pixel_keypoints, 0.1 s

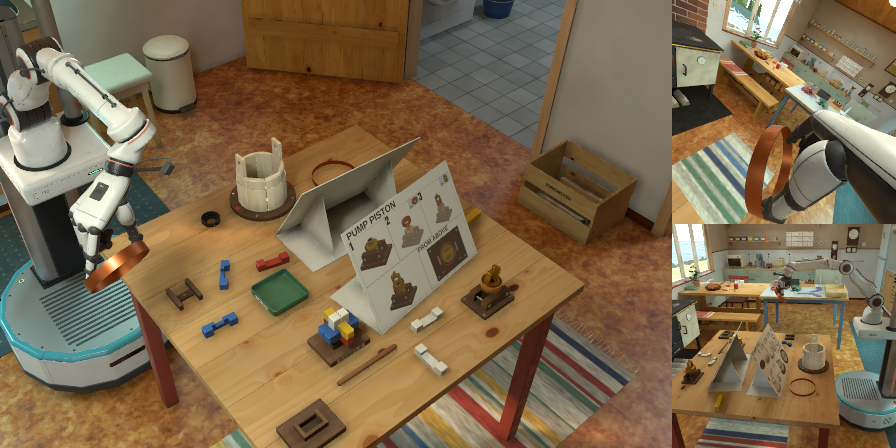R -495 79 1587, 3 83 56, -56 48 -68, 74, tips 22 6 178, 22 141 179, 9 61 105, -14 57 94, -30 56 85. Base. Camera 1464, 0 -74 -68

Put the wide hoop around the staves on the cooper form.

R280460527324494534268547529t500458488i500542478m500501499r500500500l500500499 B500500500
